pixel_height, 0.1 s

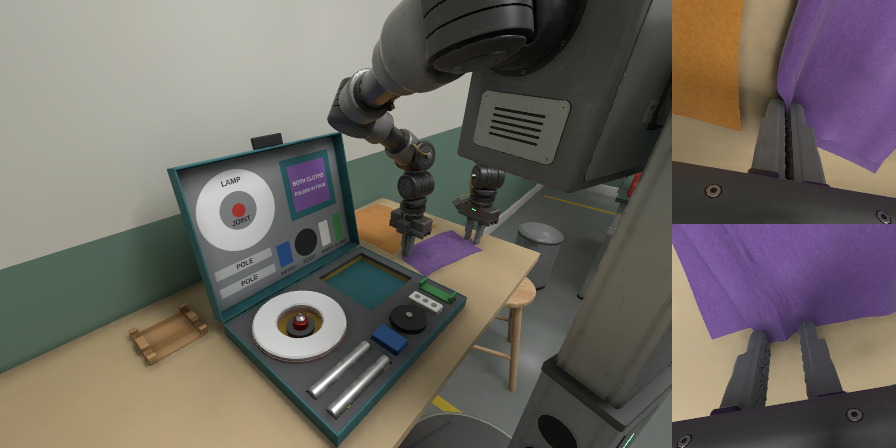R 445 533 927, 0 100 0, -53 -1 85, 24. L 217 528 836, 0 100 0, 70 0 -71, 2. Base. Camera 546, 1 47 88, 100 -2 0

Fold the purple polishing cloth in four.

R470237011500500499498 L405251018500500500501 B500500500
